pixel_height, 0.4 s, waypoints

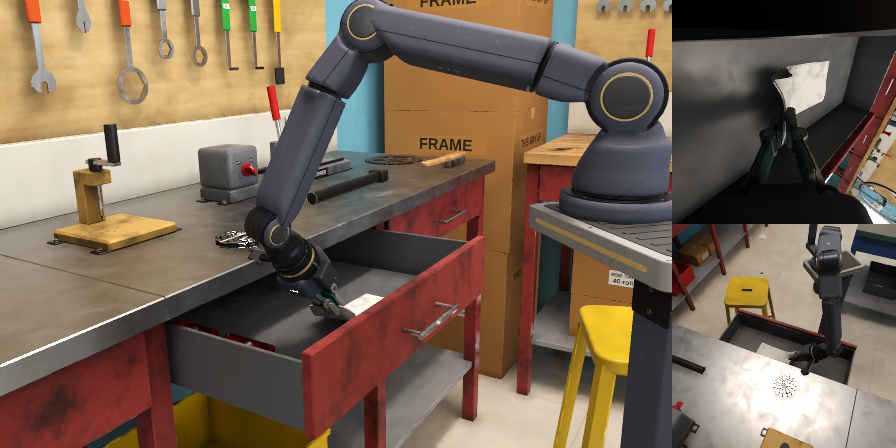R -17 385 961, 37 74 56, 41 -67 62, 3. Camera 438, -1 25 97, 100 3 0

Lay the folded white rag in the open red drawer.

R324322028500500500519
